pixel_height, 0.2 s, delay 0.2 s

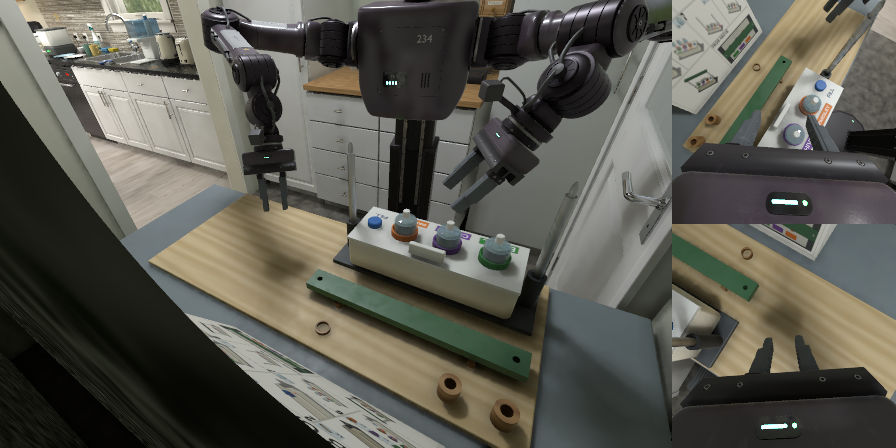R -162 402 622, 4 89 -45, -100 0 -8, 31. L 183 299 473, -61 79 6, 8 -1 100, 65. Base. Camera 549, -4 60 80, 100 6 0

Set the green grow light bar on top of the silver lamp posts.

R274204147500500500500 L428232193500530501503 B500500500
